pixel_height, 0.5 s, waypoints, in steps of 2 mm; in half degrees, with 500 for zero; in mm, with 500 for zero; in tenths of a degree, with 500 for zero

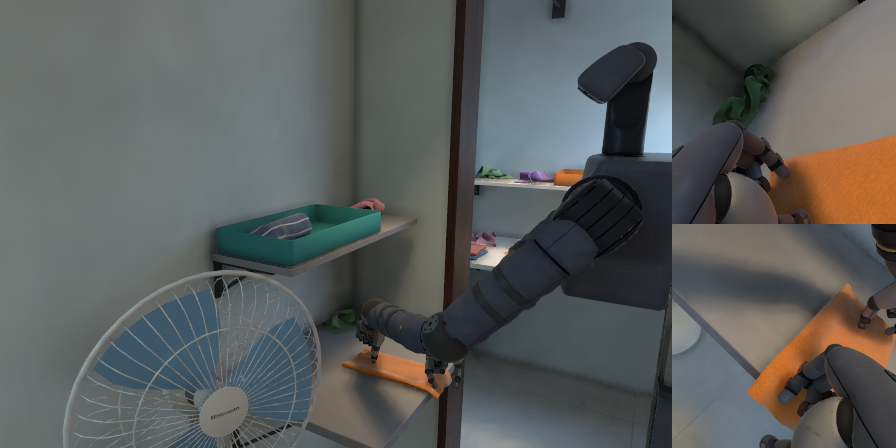R 268 642 1110, 8 98 -20, -95 13 29, 19, tips 15 22 125, 15 70 126, 6 43 75, -10 40 66, -22 39 59. L 103 639 1269, -8 98 17, -7 17 -98, 19, tips 17 -23 125, 15 -71 126, 6 -43 75, -10 -40 66, -22 -39 60. Base. Camera 1419, 0 21 98, 100 0 0

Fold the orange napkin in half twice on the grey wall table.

R444382389500500500500t500500500i500501500m500501499r501500500l501500500 L374351390500500500501t500501499i500499500m500500500r500500500l500500500 B500500500
